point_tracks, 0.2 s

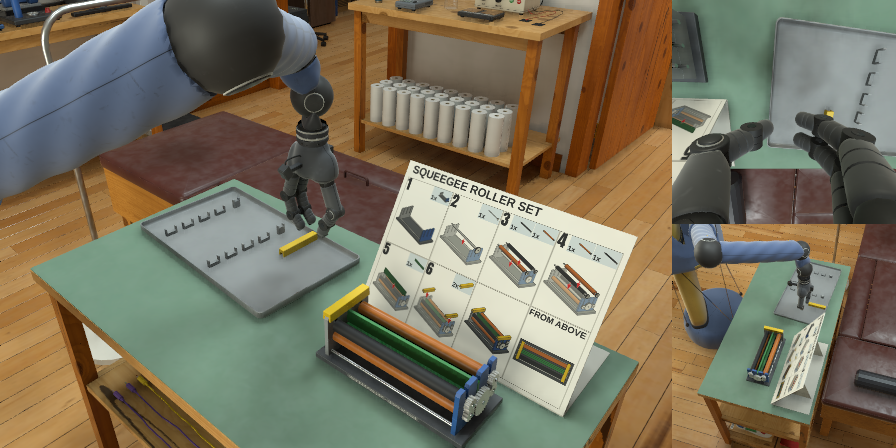R -44 -4 1195, -1 85 53, -72 -37 58, 27, tips 0 -25 177, 15 24 178, -15 24 178. Base. Camera 1548, -1 -86 -51
0: (312.0, 167.4, 1.131)
1: (321.2, 225.5, 1.181)
2: (304.7, 216.8, 1.208)
3: (0.000, -0.025, 0.177)
4: (0.015, 0.024, 0.178)
5: (-0.015, 0.024, 0.178)
base: (0.000, 0.000, 0.000)

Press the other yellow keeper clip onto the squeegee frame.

0: (307.4, 160.7, 1.163)
1: (316.5, 217.6, 1.214)
2: (300.6, 209.2, 1.241)
3: (0.000, -0.026, 0.176)
4: (0.015, 0.023, 0.178)
